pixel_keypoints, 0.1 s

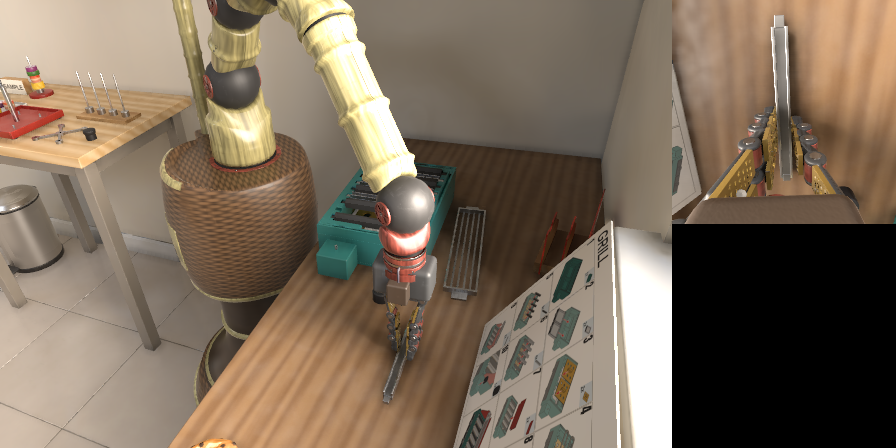R 118 203 857, 7 83 55, -93 -15 34, 15. Base. Camera 1458, -6 -83 -55

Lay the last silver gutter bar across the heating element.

R567584491575667493559662490 B500500500
